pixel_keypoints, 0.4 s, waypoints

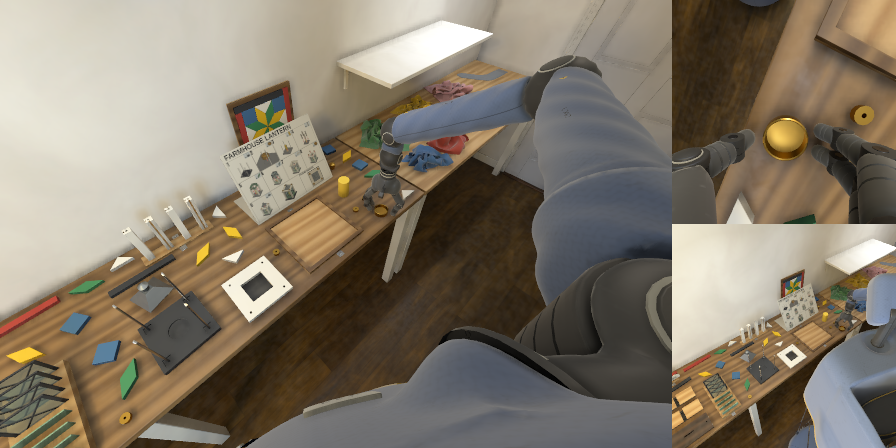R 191 -67 1165, 1 64 77, -90 -32 28, 75, tips 0 -49 177, 15 48 178, -15 48 178. Base. Camera 887, 0 -64 -77

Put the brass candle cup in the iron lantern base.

R548443499555479501535469498t500505500i500495500m500495500 B500500500
